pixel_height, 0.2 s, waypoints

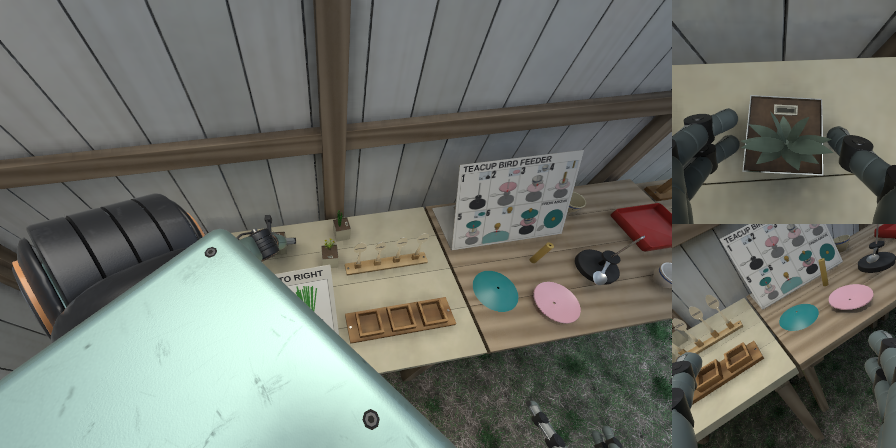R 427 643 12, 16 37 91, 92 29 -27, 126, tips 0 -75 146, 12 74 147, -12 74 147. L -199 830 524, -4 82 57, 100 0 7, 69, tips 0 43 146, 12 -44 147, -12 -44 147. Base. Camera 882, 0 81 58, 100 0 0

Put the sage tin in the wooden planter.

R569424239500500500500 L276240050500500500499t500501500i500501500m500501500 B500500500
